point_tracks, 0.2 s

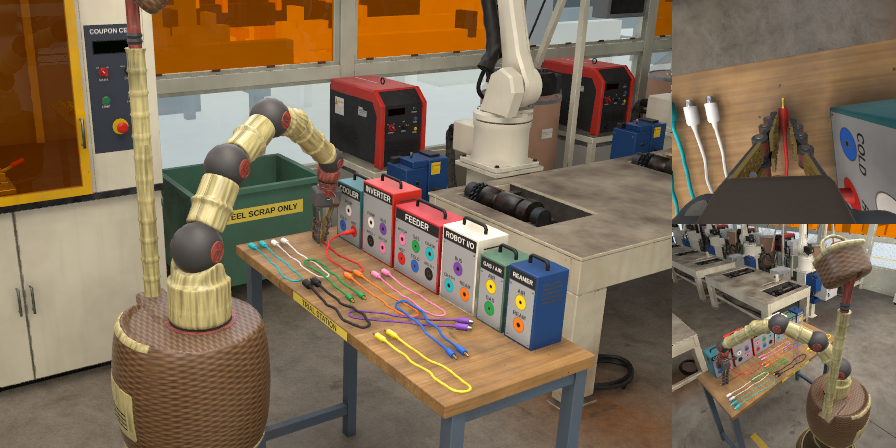R -52 38 2683, -12 87 47, 91 -9 41, 14. Base. Camera 958, 1 -94 -34
0: (323.7, 202.6, 2.627)
1: (314.8, 235.0, 2.676)
2: (324.2, 233.9, 2.690)
base: (0.000, 0.000, 0.000)

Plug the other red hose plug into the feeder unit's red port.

0: (324.6, 198.1, 2.619)
1: (317.6, 230.4, 2.671)
2: (323.1, 229.8, 2.680)
